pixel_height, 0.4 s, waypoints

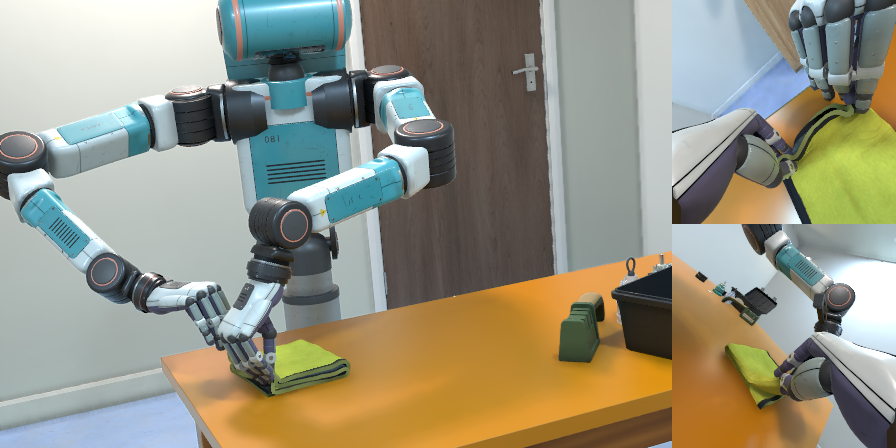R -213 454 1436, 51 82 -26, 73 -58 -36, 0, tips 13 57 118, 23 60 122, 5 43 120, -12 48 120, -28 50 106. L -156 474 1332, 24 97 7, 85 -25 46, 1, tips 15 -37 123, 21 -54 121, 3 -52 125, -13 -48 119, -27 -50 106. Camera 507, -2 20 98, 100 10 0

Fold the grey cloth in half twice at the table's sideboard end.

R229335056t508528479i497476491m500493496r500500500l500500500 L263364040499500503499t501480492i499508498m501508496r500500500l500500500
